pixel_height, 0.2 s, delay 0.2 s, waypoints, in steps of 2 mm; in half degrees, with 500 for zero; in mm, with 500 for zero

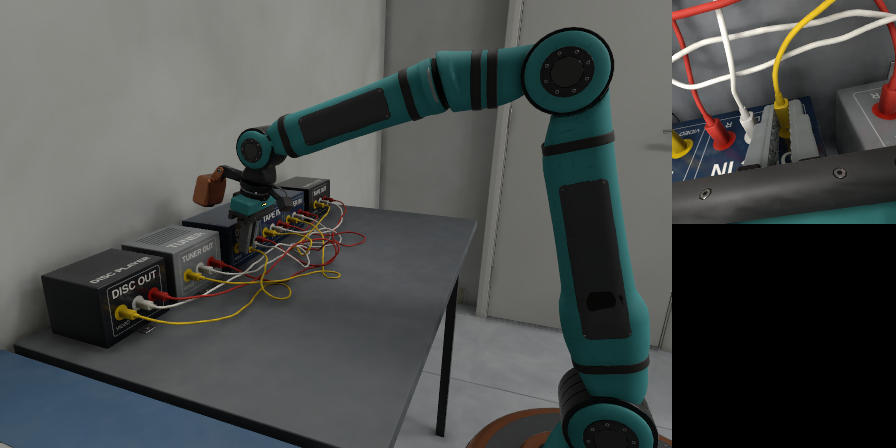R -195 340 940, -21 97 9, -37 0 -93, 12. Camera 1198, 0 29 96, 100 -1 0

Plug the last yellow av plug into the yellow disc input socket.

R241244429500500501488
